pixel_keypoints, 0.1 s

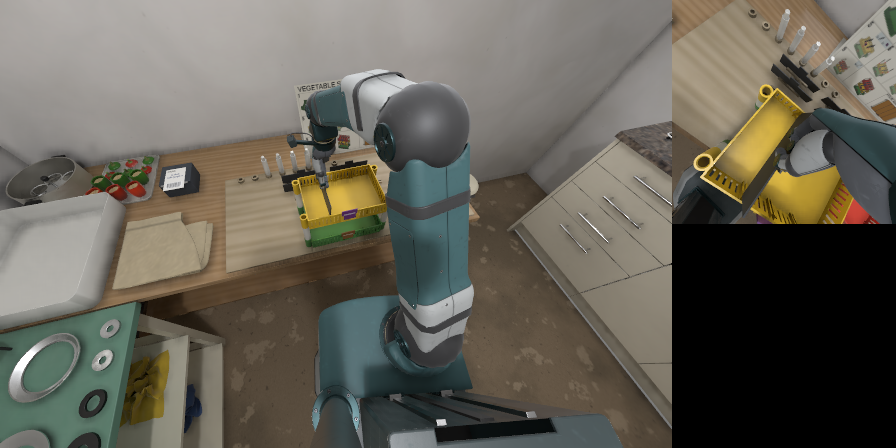R -39 -113 721, 13 93 34, -16 -32 94, 0, tips 19 52 116, 21 42 64, 5 42 113. Base. Head -4 58. Camera 766, 0 -54 -84

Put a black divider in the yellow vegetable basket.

R482389507487449510486447509t493503498i500499501m500499500 B500500500
